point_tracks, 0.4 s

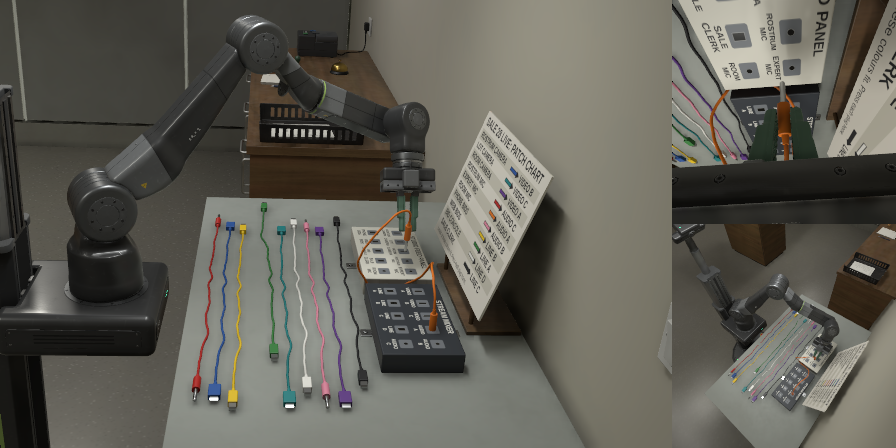R 151 4 1698, -1 100 -9, 99 2 11, 12. Base. Camera 1664, 6 -92 -39
0: (406.5, 168.6, 1.709)
1: (399.0, 224.8, 1.696)
2: (414.0, 225.0, 1.700)
base: (0.000, 0.000, 0.000)

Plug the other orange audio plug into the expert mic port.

0: (410.6, 186.1, 1.736)
1: (407.1, 240.1, 1.705)
2: (416.5, 240.4, 1.707)
